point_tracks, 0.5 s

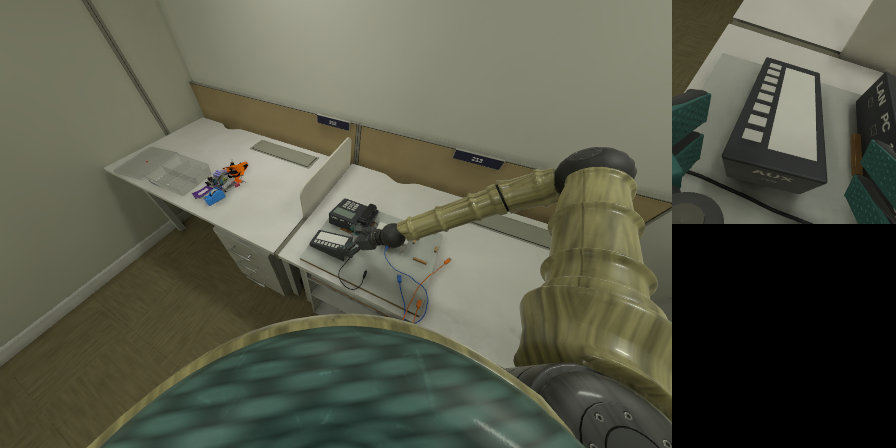R 46 72 953, -67 14 73, 47 -68 56, 112. Camera 898, 0 -64 -77
0: (367.8, 237.3, 0.865)
1: (338.6, 251.5, 0.916)
2: (352.5, 229.1, 0.990)

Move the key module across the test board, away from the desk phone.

0: (362.4, 241.0, 0.901)
1: (334.6, 254.5, 0.951)
2: (348.3, 232.7, 1.025)
